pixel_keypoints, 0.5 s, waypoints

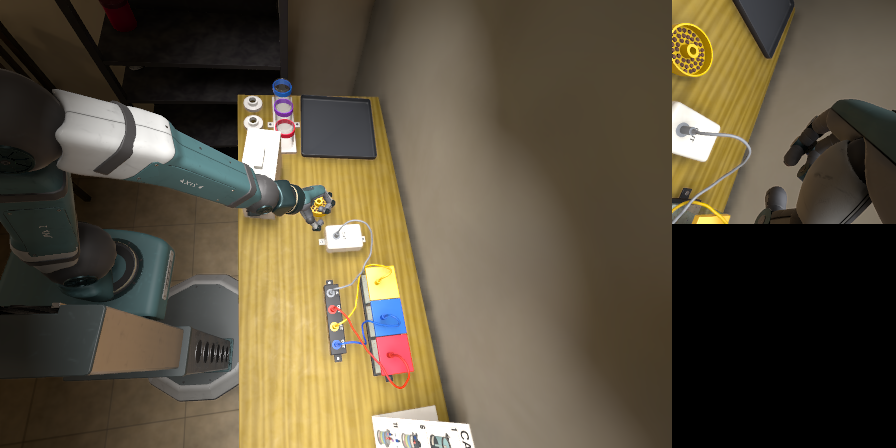R -23 -11 815, 44 65 62, 41 -76 50, 14, tips 17 27 106, 17 68 108, 6 44 74. Base. Camera 1818, 14 -39 -91

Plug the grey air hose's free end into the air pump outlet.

done
